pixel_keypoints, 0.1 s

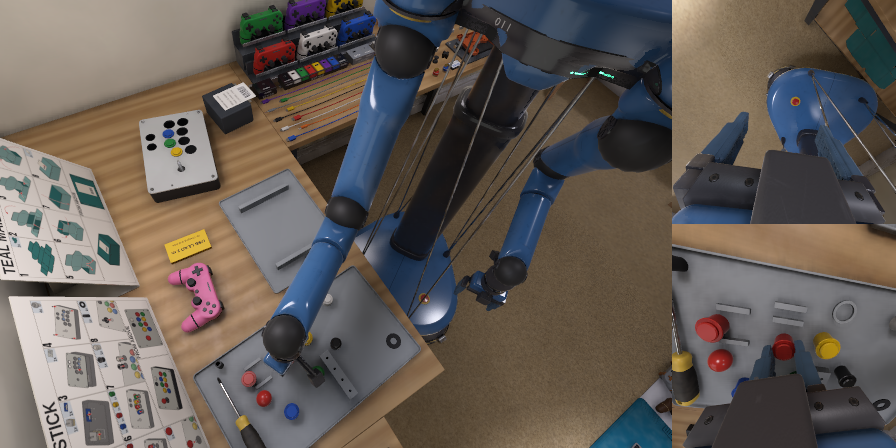R -111 308 861, -8 47 88, 54 -72 44, 30. L 418 224 1126, -8 47 88, -89 -43 15, 94. Base. Camera 1734, 8 -47 -88

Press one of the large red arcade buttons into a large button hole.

R450682500447706504456686497 L653589500 B500500500
